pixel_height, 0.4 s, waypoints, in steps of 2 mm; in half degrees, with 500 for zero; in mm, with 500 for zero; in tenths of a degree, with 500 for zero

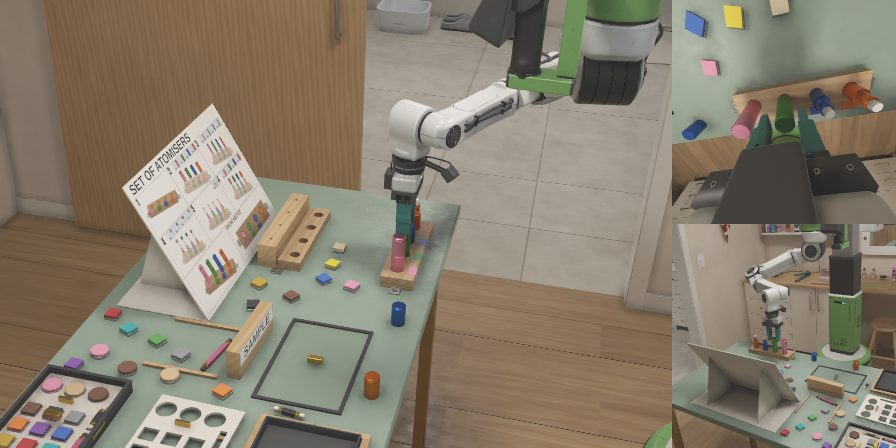R 157 901 1607, 0 100 0, 26 0 97, 39. Base. Camera 1804, 1 49 87, 100 -2 0

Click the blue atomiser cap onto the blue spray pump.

R406205476500501500507 B501500500
